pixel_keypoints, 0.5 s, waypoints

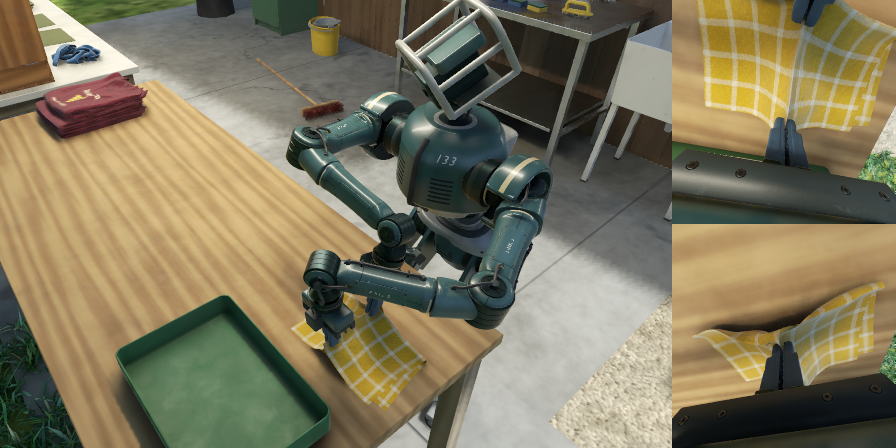R 81 190 1129, -20 85 48, 64 49 -60, 2. L -9 241 1064, 7 75 66, 63 47 -61, 2. Base. Camera 926, 0 -78 -62

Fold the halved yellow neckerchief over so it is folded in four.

R548556495533619494537625497 L490610494497669497492663493 B500500500
